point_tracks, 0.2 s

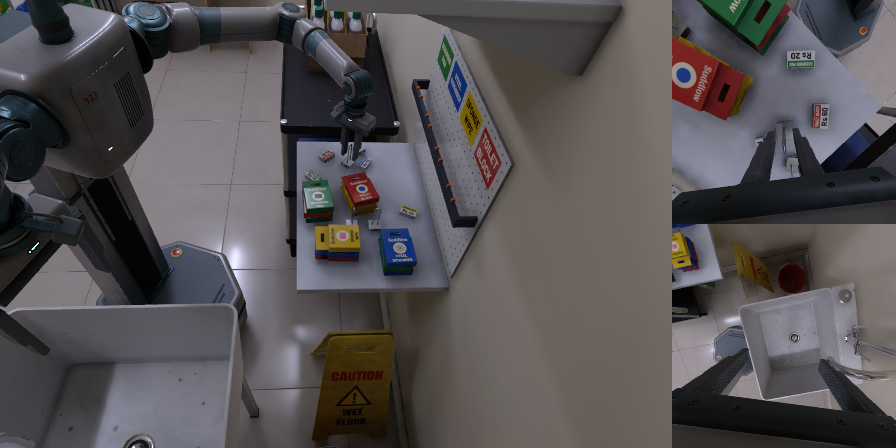R -385 115 604, -7 62 78, -28 74 -61, 128. L 46 -233 1374, -6 62 78, -81 -49 32, 32. Base. Camera 974, 7 -62 -78
0: (28.6, 255.9, 0.510)
1: (102.5, 261.6, 0.649)
2: (33.6, 348.9, 0.559)
10: (352.2, 123.5, 1.280)
11: (342.3, 149.3, 1.382)
12: (355.3, 156.2, 1.366)
base: (0.000, 0.000, 0.000)

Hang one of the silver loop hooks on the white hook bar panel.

0: (28.3, 256.0, 0.510)
1: (102.3, 261.5, 0.649)
2: (33.5, 348.9, 0.559)
10: (351.8, 125.6, 1.287)
11: (341.9, 151.2, 1.389)
12: (354.9, 158.1, 1.372)
